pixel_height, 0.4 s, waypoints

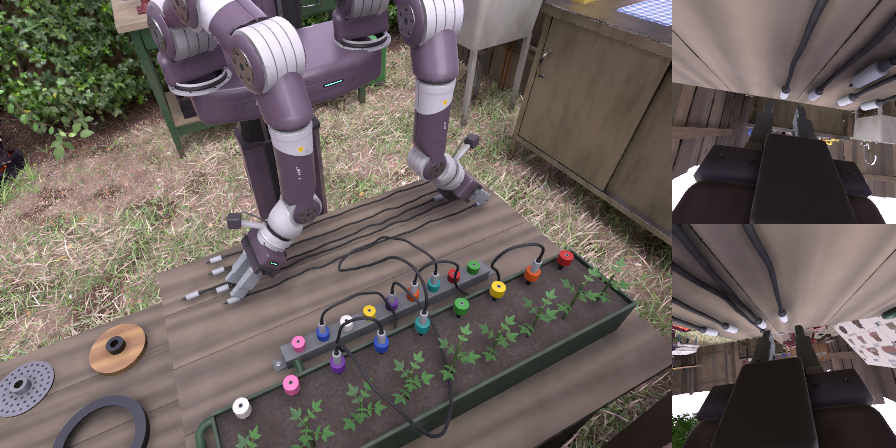R -247 659 499, -66 68 -31, 42 0 -91, 31. L 301 660 749, 66 69 31, -42 -1 91, 31. Base. Camera 706, -5 70 71, 100 6 0

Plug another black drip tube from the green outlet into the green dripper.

R234290032500501500492 L479195032500500500494 B500500500
